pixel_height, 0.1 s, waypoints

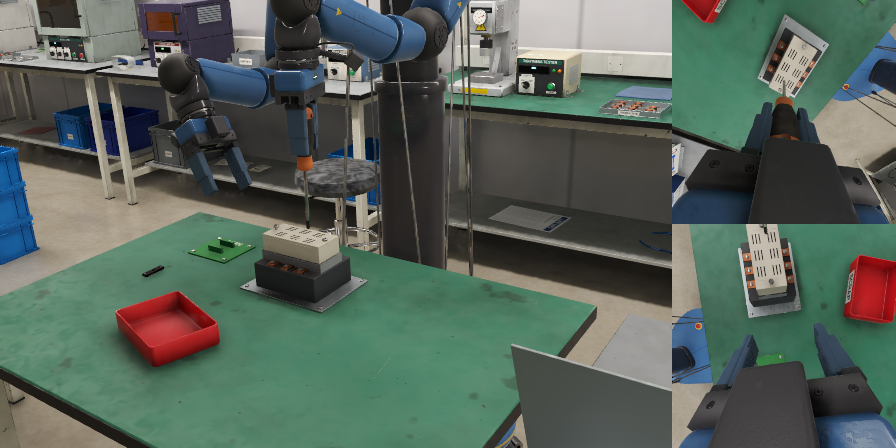R -217 397 1245, 36 83 -42, -59 -15 -80, 76. L -67 303 1138, 0 100 -3, 32 3 95, 31. Base. Camera 560, -2 36 93, 100 5 0

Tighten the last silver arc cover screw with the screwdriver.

R226183163 L297143257501425502469 B500500500
